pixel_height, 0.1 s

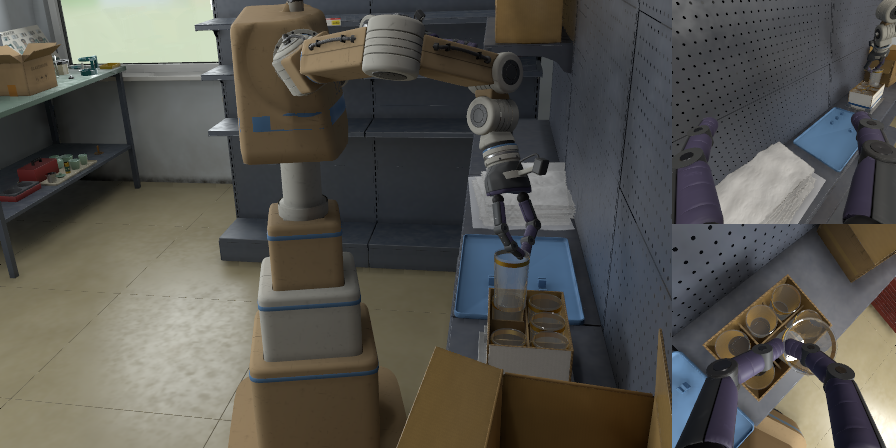R 285 500 1059, 13 85 -51, -83 -18 -52, 0, tips 0 -7 145, 0 6 146. L 291 298 1868, 58 13 -80, -81 11 -57, 126, tips 0 75 146, 0 -74 147. Base. Camera 723, -2 38 92, 100 5 0

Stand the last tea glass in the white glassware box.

R520263197501500501500t500520489i500467478 L451051425 B500500500
